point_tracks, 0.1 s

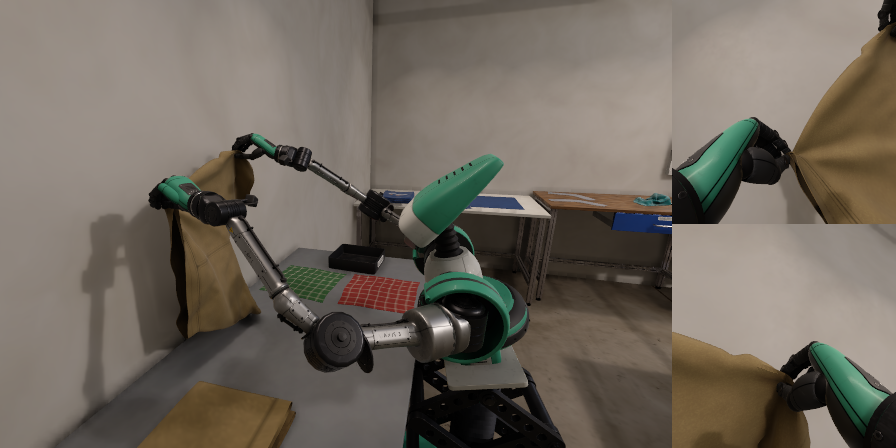R -331 -231 1105, -90 36 25, -41 -89 -20, 0, tips 14 44 122, 19 59 126, 5 59 126, -13 52 121, -28 53 109. L -400 -45 799, -72 38 58, 45 89 -4, 0, tips 15 -50 120, 20 -61 126, 4 -49 123, -12 -50 122, -27 -52 109. Base. Camera 681, -1 -96 -29
0: (266.3, 138.4, 1.076)
1: (237.2, 156.4, 1.107)
2: (234.3, 150.8, 1.103)
3: (0.014, 0.044, 0.122)
4: (0.019, 0.059, 0.126)
5: (0.005, 0.059, 0.126)
6: (-0.013, 0.052, 0.121)
7: (-0.028, 0.053, 0.109)
10: (192.2, 181.4, 0.729)
11: (170.9, 207.9, 0.798)
12: (167.3, 200.5, 0.799)
13: (0.015, -0.050, 0.120)
14: (0.020, -0.061, 0.126)
15: (0.004, -0.049, 0.123)
16: (-0.012, -0.050, 0.122)
17: (-0.027, -0.052, 0.109)
base: (0.000, 0.000, 0.000)

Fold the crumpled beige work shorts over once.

0: (271.8, 144.5, 1.078)
1: (243.7, 164.0, 1.111)
2: (240.6, 158.6, 1.107)
3: (0.019, 0.069, 0.108)
4: (0.020, 0.040, 0.117)
5: (0.005, 0.047, 0.120)
10: (200.2, 191.0, 0.731)
11: (179.9, 218.7, 0.801)
12: (176.1, 211.5, 0.802)
13: (0.019, -0.071, 0.108)
14: (0.020, -0.040, 0.118)
15: (0.005, -0.045, 0.121)
